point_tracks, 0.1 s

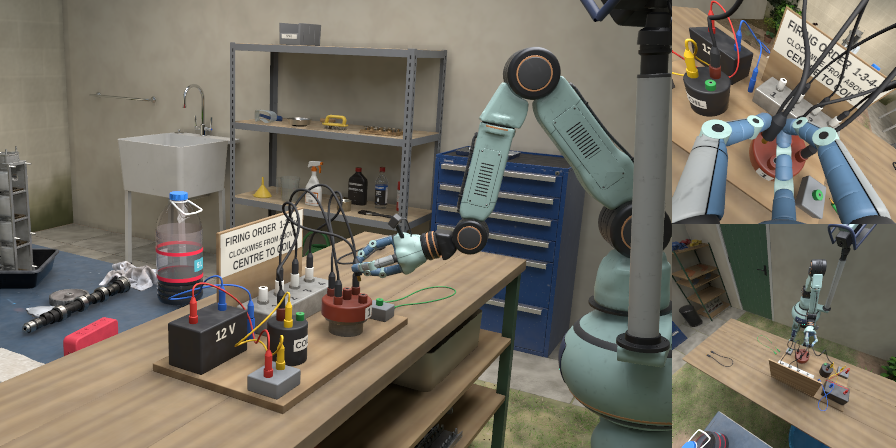R 53 91 1595, -92 27 30, 26 -16 95, 7, tips 0 -24 145, 5 2 146, -4 2 147. Base. Camera 1491, 3 -97 -24
0: (410.7, 250.1, 1.560)
1: (357.7, 265.6, 1.583)
2: (360.5, 263.0, 1.608)
3: (0.000, -0.024, 0.145)
4: (0.005, 0.002, 0.146)
5: (-0.004, 0.002, 0.147)
base: (0.000, 0.000, 0.000)

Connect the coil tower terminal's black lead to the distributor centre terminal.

0: (406.1, 251.9, 1.577)
1: (349.5, 258.7, 1.588)
2: (358.2, 251.7, 1.648)
3: (0.000, 0.010, 0.124)
4: (-0.034, -0.020, 0.101)
5: (0.036, -0.021, 0.099)
